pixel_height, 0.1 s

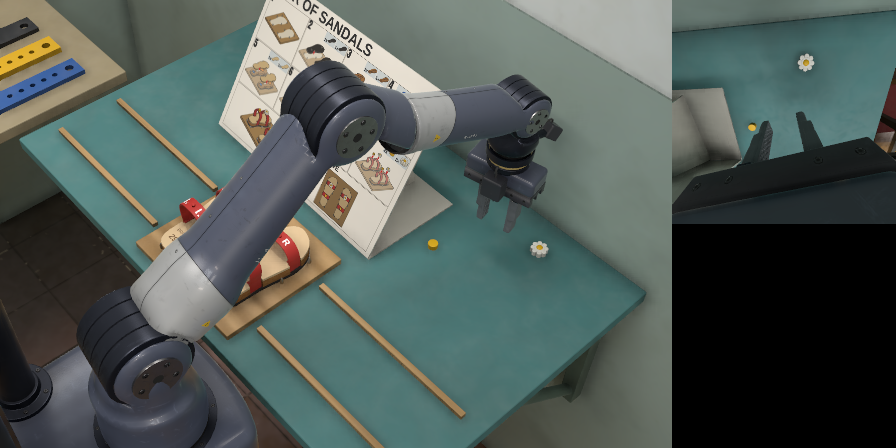R 250 1076 978, -1 100 0, 80 1 -60, 37. Base. Camera 1176, 0 75 67, 100 0 0

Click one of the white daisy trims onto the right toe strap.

R525226066501497499500 B500500500
